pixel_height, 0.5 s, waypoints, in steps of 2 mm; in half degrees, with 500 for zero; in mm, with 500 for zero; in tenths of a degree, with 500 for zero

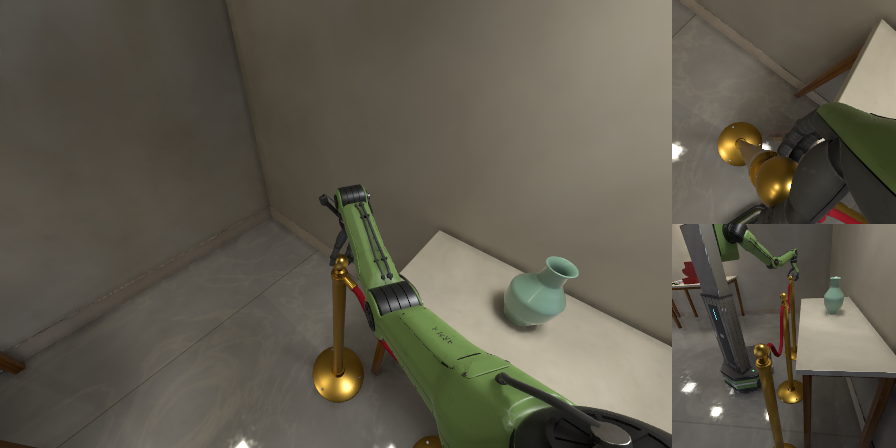R 14 603 504, -38 82 -43, 58 57 58, 59, tips 15 10 125, 23 83 126, 6 84 125, -10 40 65. Base. Camera 1547, 0 67 74, 100 0 0

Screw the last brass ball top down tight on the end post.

R338259471496369503501t499500500i500500500m500500500r500500500 B500500500
